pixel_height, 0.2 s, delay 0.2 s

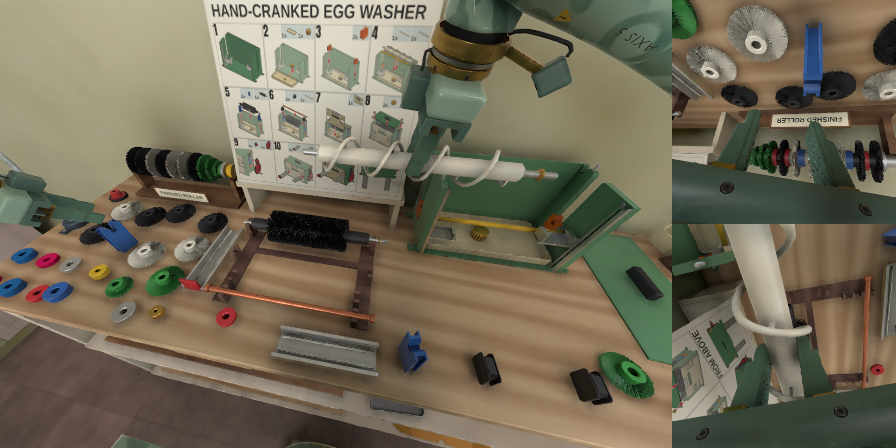R 117 168 304, -8 98 19, -18 18 -97, 25. L -522 319 354, 33 79 52, -81 -5 58, 45. Base. Head 11 45. Camera 456, 0 71 71, 100 0 0

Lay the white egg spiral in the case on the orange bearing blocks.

R474150289505500498475 L079212135500491493500 B500500500
